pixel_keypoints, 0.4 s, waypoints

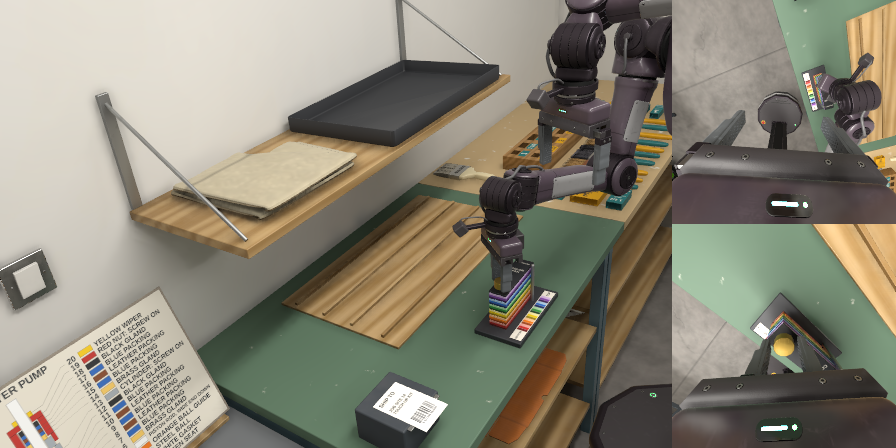R 360 123 1341, 13 87 47, -17 -45 88, 38. L 407 -100 1067, 13 87 47, -45 -37 81, 110. Base. Camera 909, -13 -87 -47

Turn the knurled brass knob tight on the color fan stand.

R663511500664586513661579488 L736313500 B500500500
